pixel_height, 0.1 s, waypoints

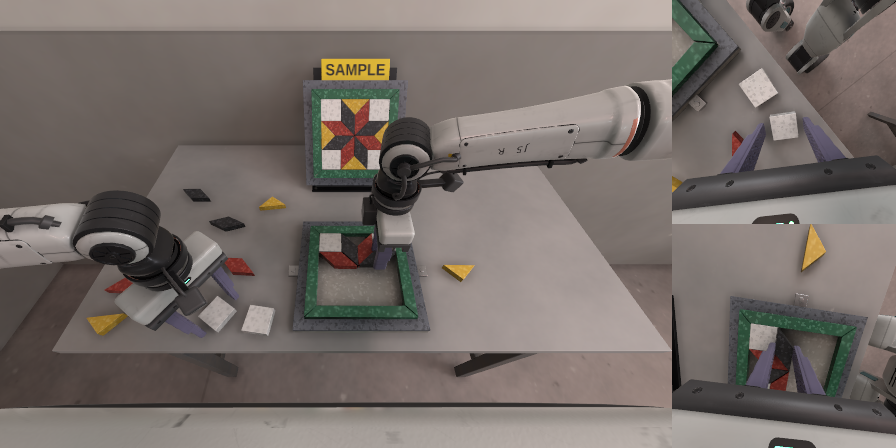R 88 457 269, 0 100 0, 0 0 -100, 32. L -223 472 159, 0 100 0, -53 0 -85, 70. Base. Head 0 53. Camera 496, 0 79 61, 100 0 0

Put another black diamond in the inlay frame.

R378254039500501500508 L214310024500501500460 E500499
